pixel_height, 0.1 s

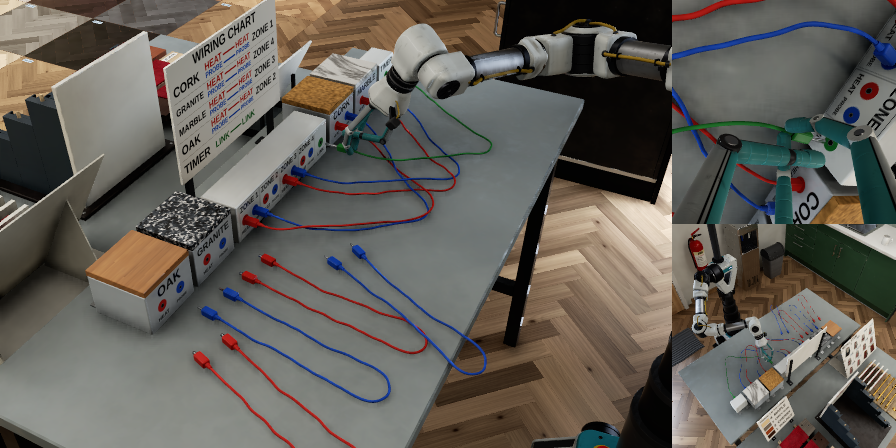R 40 892 1374, -41 89 21, -79 -46 40, 22, tips 0 37 173, 7 4 200, -7 4 200. Base. Camera 936, 0 62 78, 100 0 0

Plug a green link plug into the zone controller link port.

R352149045500500500504t500500499i483498493m516498494 B500500500
